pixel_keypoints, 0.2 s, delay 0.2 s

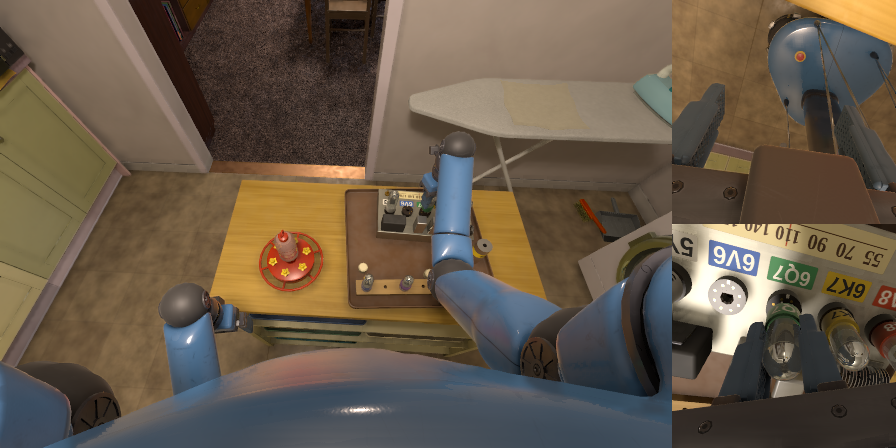R 288 -68 867, 0 51 86, 95 -28 17, 27. L -261 252 685, 0 50 86, 100 -8 5, 94. Base. Camera 835, 0 -50 -86

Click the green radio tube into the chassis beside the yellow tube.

R603433518588472518594469513 L372638499 B500500500
